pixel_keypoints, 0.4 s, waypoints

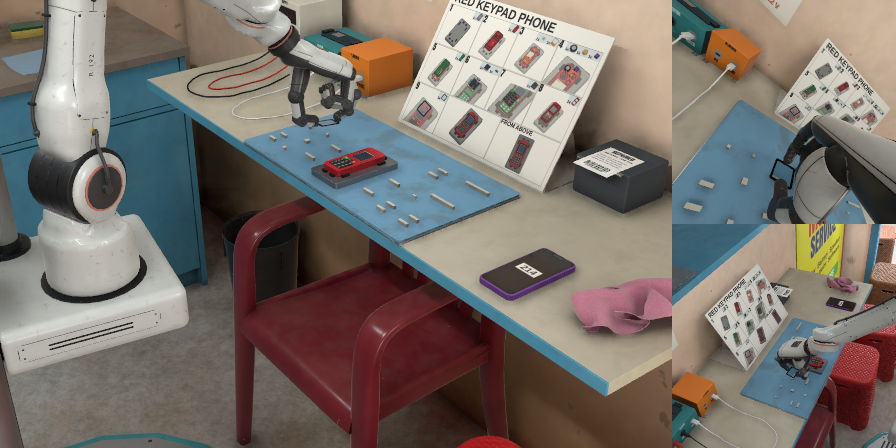R -17 -198 1837, 8 90 43, 91 -23 33, 16, tips 24 40 155, 24 92 157, 9 62 94, -15 59 83, -31 58 76. Base. Camera 791, -2 -87 -49

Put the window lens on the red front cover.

R497272483496360489507359482t500504499i501496498m500500501r500500500l501500500 B500500500
